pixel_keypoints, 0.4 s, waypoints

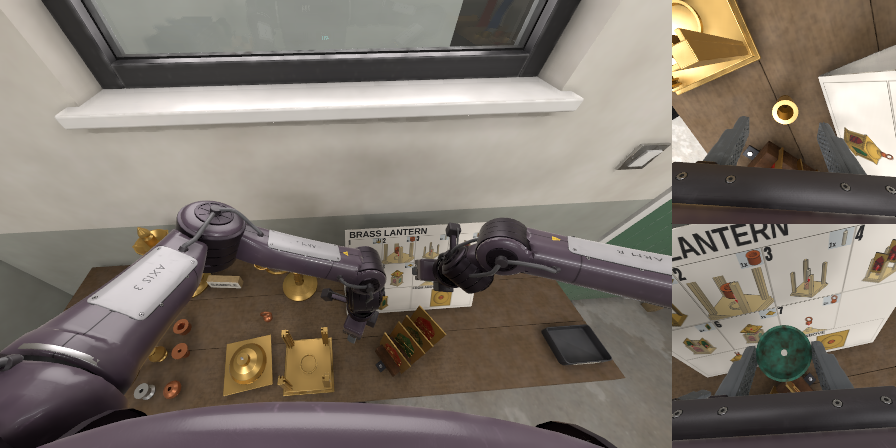R 244 127 637, 3 22 98, 100 4 -4, 57. L 59 287 683, 0 64 77, 40 -70 59, 72. Base. Camera 1605, 0 -64 -77

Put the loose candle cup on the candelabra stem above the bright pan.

R609568500578569499603571500 L521638569522643548515675574
